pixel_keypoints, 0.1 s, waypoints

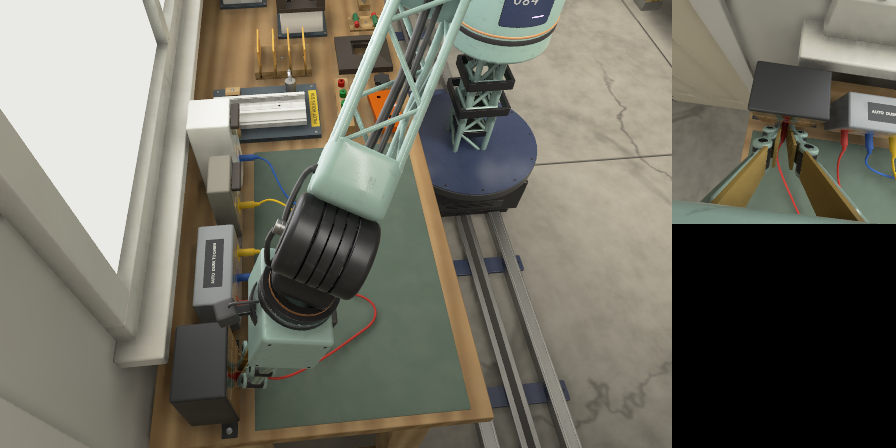R -125 215 754, -34 57 75, -10 -81 58, 11. Base. Camera 1546, 0 -58 -82

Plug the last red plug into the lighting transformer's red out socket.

R437665503416739496416693508 B500500500
